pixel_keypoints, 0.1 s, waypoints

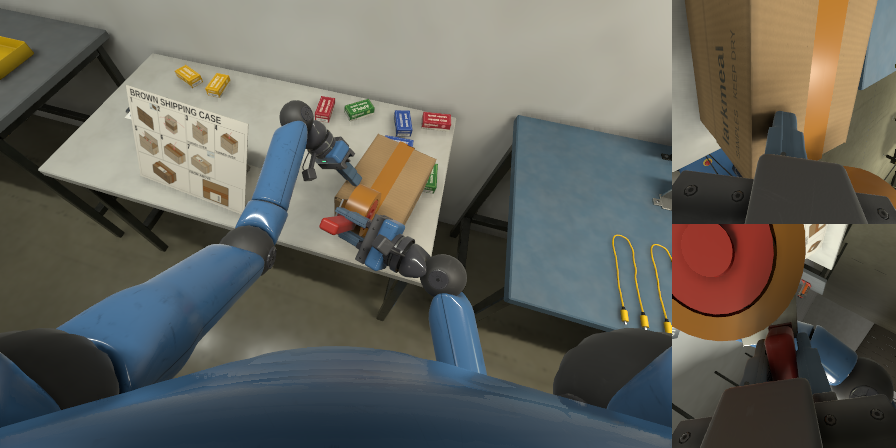R 8 -7 626, -78 -43 45, -39 90 20, 26. L 51 -117 814, 62 52 59, 62 14 -78, 0. Base. Head 0 61. Camera 1655, 0 -48 -88

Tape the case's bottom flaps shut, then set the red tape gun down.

R549543480500494484497506477 L491392509522437507515436514 B500500500 E501500
